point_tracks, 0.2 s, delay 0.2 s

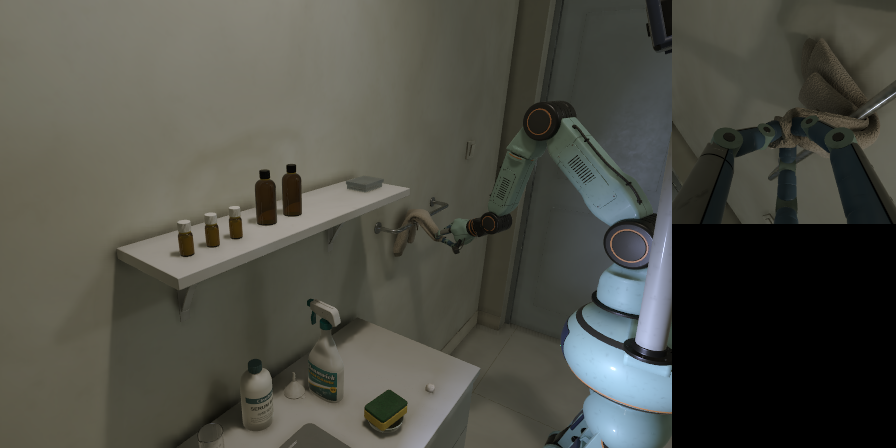R 392 49 1563, -47 22 85, -40 -92 2, 7, tips 0 -9 146, 12 6 147, -9 10 144. Camera 809, 1 -95 -33
0: (464.9, 229.2, 1.461)
1: (442.5, 239.5, 1.563)
2: (439.5, 232.7, 1.563)
3: (0.000, -0.009, 0.146)
4: (0.012, 0.006, 0.147)
5: (-0.009, 0.010, 0.144)

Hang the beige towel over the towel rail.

0: (458.8, 242.2, 1.487)
1: (435.2, 247.6, 1.591)
2: (432.7, 237.8, 1.587)
3: (0.000, 0.014, 0.131)
4: (-0.020, -0.012, 0.123)
5: (0.013, -0.008, 0.125)
